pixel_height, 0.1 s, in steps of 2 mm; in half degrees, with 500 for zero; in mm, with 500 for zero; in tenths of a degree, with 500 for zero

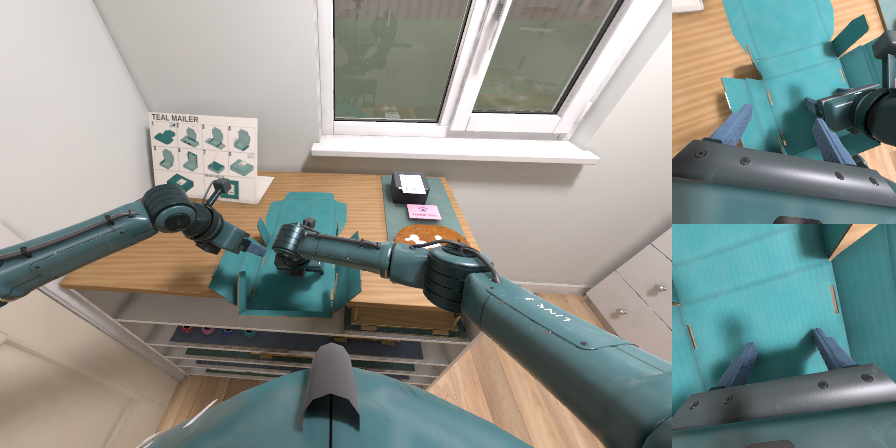R -86 555 407, 2 93 35, 100 0 -6, 79. L -214 427 391, 24 87 44, 85 3 -52, 85. Base. Camera 1423, 0 68 73, 100 0 0

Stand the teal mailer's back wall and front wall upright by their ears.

R305272429499500498501 L248232498500516511525 B500500500
